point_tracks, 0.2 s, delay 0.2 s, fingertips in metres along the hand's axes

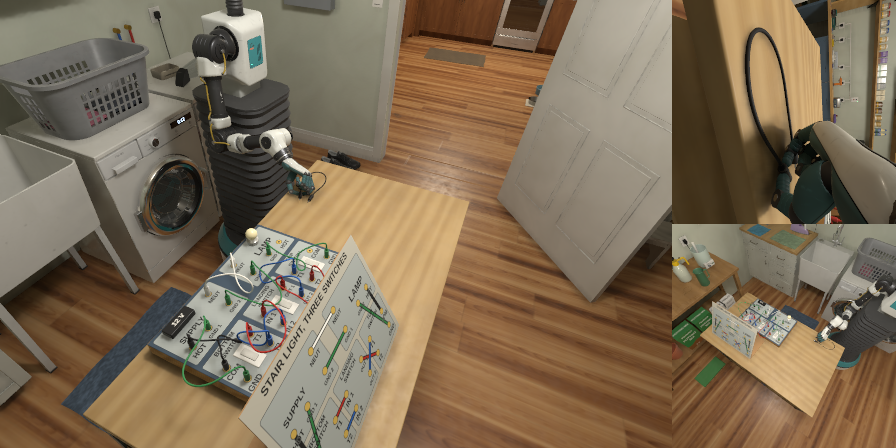R -128 -97 1332, -3 100 4, 100 3 -1, 1, tips 17 35 106, 20 58 107, 6 43 70, -10 40 61, -21 40 55. Base. Camera 830, 3 -74 -67
0: (300.4, 162.6, 1.327)
1: (296.6, 195.9, 1.332)
2: (302.4, 196.1, 1.332)
3 thumb: (0.017, 0.035, 0.106)
4 index: (0.020, 0.058, 0.107)
5 middle: (0.006, 0.043, 0.070)
6 ring: (-0.010, 0.040, 0.061)
7 little: (-0.021, 0.040, 0.055)
base: (0.000, 0.000, 0.000)

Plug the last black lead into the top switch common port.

0: (300.4, 163.2, 1.328)
1: (296.5, 196.4, 1.333)
2: (302.1, 196.6, 1.333)
3 thumb: (0.020, 0.052, 0.096)
4 index: (0.022, 0.041, 0.097)
5 middle: (0.007, 0.043, 0.064)
6 ring: (-0.010, 0.041, 0.057)
7 little: (-0.021, 0.041, 0.052)
